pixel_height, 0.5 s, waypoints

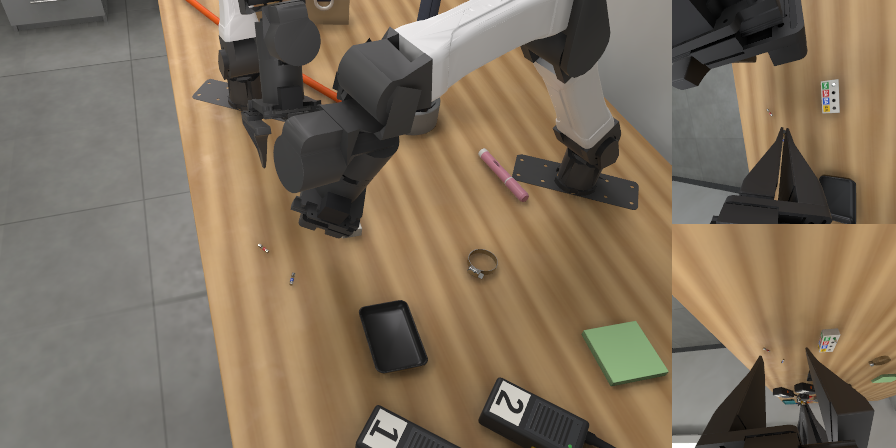R -68 581 660, 8 89 -46, 95 7 31, 54. L -14 541 552, -35 91 24, 93 37 -6, 4. Camera 663, 2 74 67, 100 -2 0

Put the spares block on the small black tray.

R315175045498499504500 L336194144544453491496
